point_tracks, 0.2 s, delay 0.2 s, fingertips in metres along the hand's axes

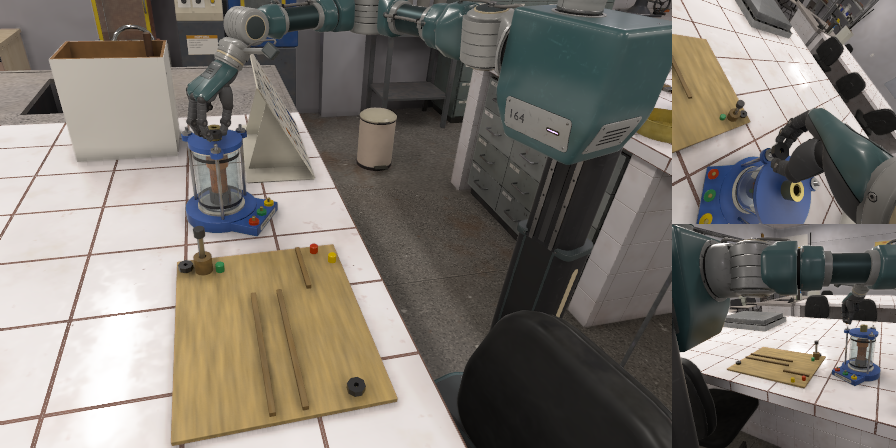R -253 -193 997, -6 83 55, -70 36 -62, 22, tips 16 27 125, 24 64 126, 6 64 125, -10 43 56, -22 42 51. Base. Camera 644, 4 -83 -55
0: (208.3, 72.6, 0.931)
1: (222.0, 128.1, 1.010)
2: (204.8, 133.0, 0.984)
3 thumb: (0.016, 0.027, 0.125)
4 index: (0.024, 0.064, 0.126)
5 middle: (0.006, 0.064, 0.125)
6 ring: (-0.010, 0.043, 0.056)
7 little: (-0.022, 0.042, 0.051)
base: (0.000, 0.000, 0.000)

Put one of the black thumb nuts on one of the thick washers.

0: (207.7, 77.1, 0.936)
1: (218.8, 132.7, 1.010)
2: (207.9, 136.0, 0.994)
3 thumb: (0.017, 0.042, 0.121)
4 index: (0.023, 0.057, 0.124)
5 middle: (0.006, 0.057, 0.123)
7 little: (-0.021, 0.041, 0.051)
